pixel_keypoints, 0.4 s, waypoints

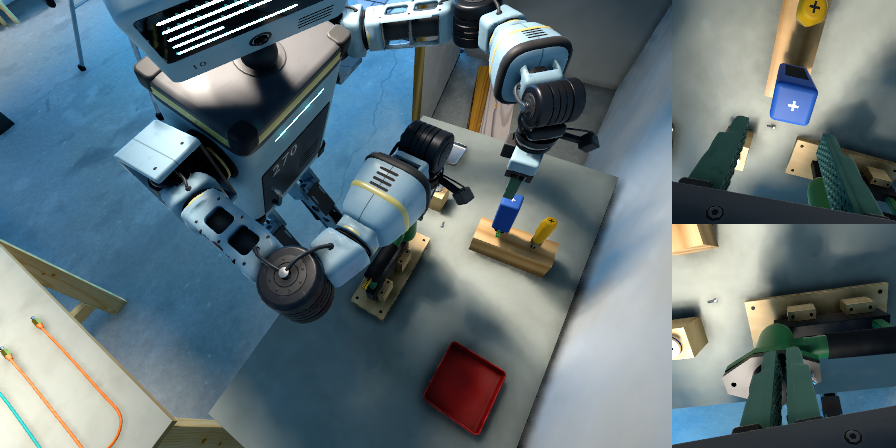R 182 -26 755, 16 50 85, -47 80 -38, 6. L 378 -90 735, 15 50 85, -50 78 -37, 57. Base. Camera 1673, -15 -51 -85

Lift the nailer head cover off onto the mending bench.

R570409526575444532564479512 L695376500
